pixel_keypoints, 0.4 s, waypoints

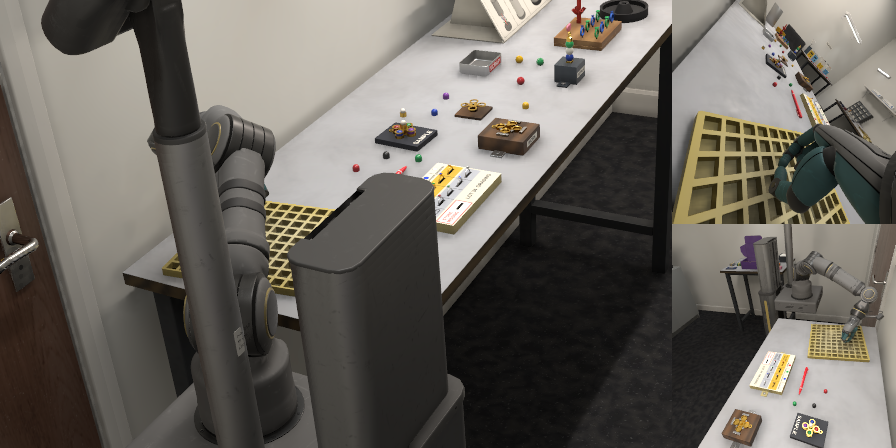R -151 -21 1984, 15 85 51, 93 -30 23, 0, tips 15 32 90, 16 45 92, 6 37 54. Base. Camera 1844, -11 -86 -50

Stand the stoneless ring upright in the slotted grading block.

R401360484408453485419448485t501503499i500497498m500500500 B500500500
